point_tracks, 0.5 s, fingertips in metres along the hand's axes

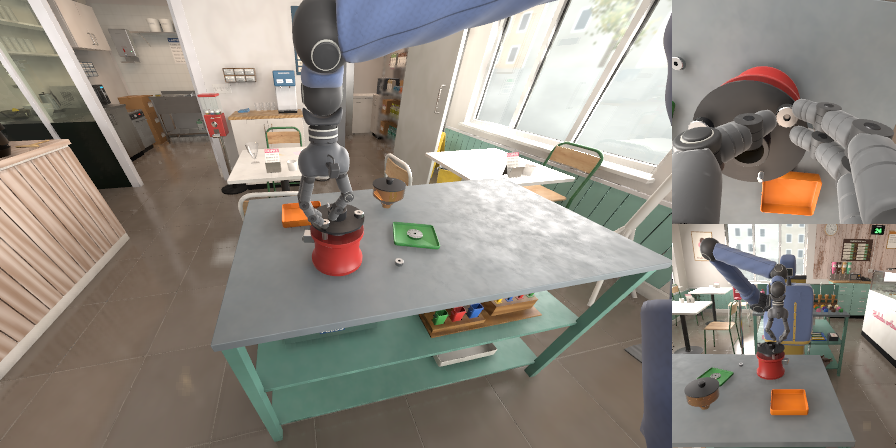R -26 -25 563, 0 82 57, -97 13 -20, 14, tips 0 -19 177, 15 18 178, -15 17 178. Camera 1336, 0 -82 -57
0: (323.3, 167.0, 0.495)
1: (331.3, 212.3, 0.566)
2: (317.9, 214.0, 0.559)
3 thumb: (0.000, -0.019, 0.177)
4 index: (0.015, 0.018, 0.178)
5 middle: (-0.015, 0.017, 0.178)

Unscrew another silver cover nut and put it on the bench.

0: (323.1, 167.3, 0.492)
1: (329.7, 215.9, 0.551)
2: (319.5, 211.3, 0.569)
4 index: (0.015, 0.017, 0.178)
